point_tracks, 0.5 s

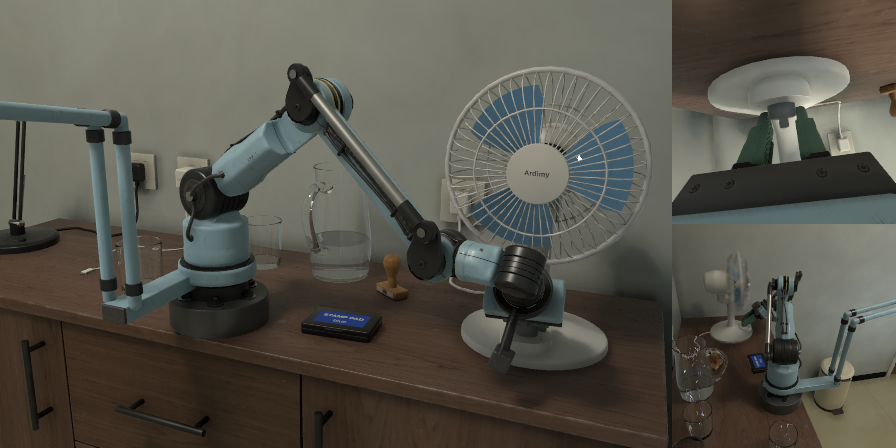R 267 131 932, 29 36 89, -93 -9 34, 30. Camera 422, 0 -97 -25
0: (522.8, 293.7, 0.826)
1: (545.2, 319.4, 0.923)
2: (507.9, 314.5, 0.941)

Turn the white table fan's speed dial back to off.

0: (535.8, 294.7, 0.822)
1: (551.8, 318.6, 0.926)
2: (501.1, 314.8, 0.939)
